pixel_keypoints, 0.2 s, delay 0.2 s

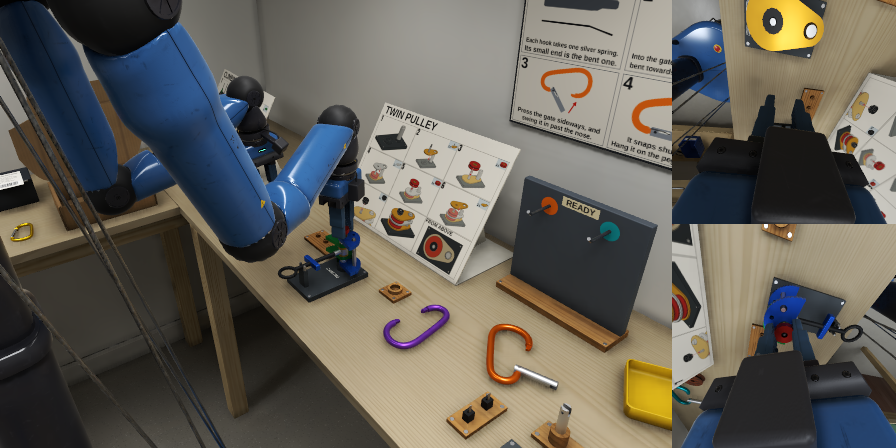R 14 9 1078, 4 87 49, -49 45 -75, 25. L -157 -77 1174, 12 83 54, 82 -39 41, 27. Base. Camera 652, -4 -87 -49

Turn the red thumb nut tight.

R503427500511504487500506516 L419376500 B500500500
